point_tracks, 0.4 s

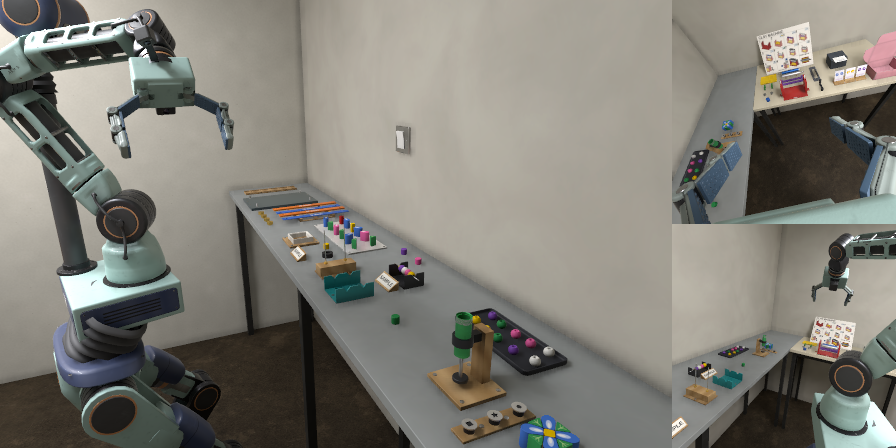R -237 -115 677, 35 81 -47, -90 15 -41, 138. Base. Camera 516, -3 -96 -30
0: (165.4, 94.4, 0.734)
1: (231.0, 143.5, 0.710)
2: (122.4, 152.2, 0.645)
base: (0.000, 0.000, 0.000)

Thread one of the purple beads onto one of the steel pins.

0: (165.3, 94.4, 0.734)
1: (230.9, 143.5, 0.710)
2: (122.4, 152.2, 0.645)
base: (-0.018, -0.066, 0.002)
